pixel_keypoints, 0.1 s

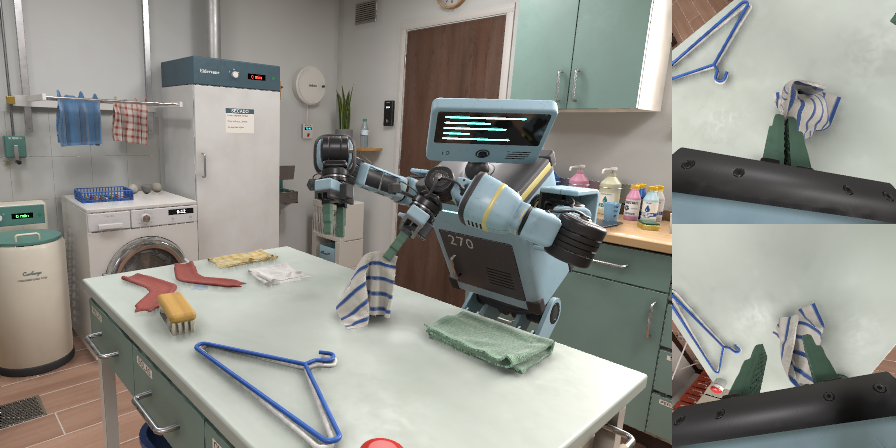R -4 17 1195, 0 99 -16, 54 14 83, 45. L 123 73 1119, -60 79 -9, 7 17 98, 3. Base. Camera 1300, 3 -98 -20

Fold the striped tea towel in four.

R495447516490515520506517516 L582484500551546497552545503
